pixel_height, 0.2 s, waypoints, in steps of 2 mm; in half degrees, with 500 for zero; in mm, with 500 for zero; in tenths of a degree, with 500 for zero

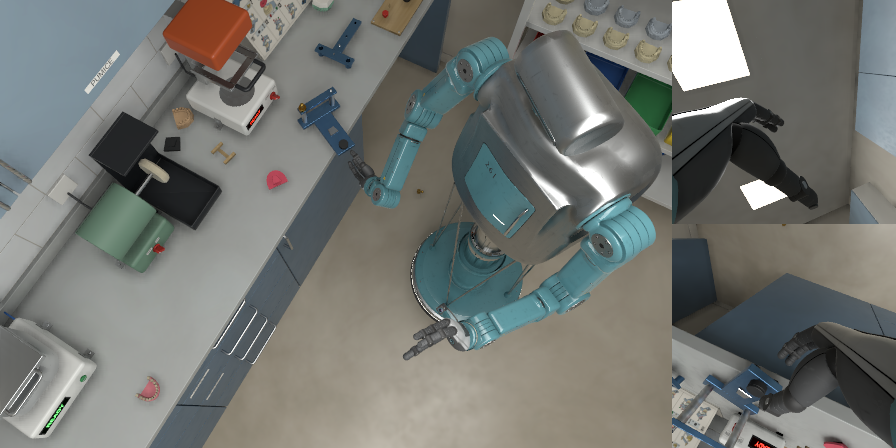R -55 1639 787, -55 -4 83, -4 100 3, 59, tips 15 9 125, 24 82 126, 6 83 125. L 80 1143 125, -87 -22 -43, -16 97 -19, 96, tips 15 12 123, 21 -106 124, 4 -106 125. Base. Camera 2548, -6 94 32, 100 7 0

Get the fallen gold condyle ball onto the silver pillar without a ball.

R349154455499500500496t500502500i500500500m500498500 L414347703 B500500500
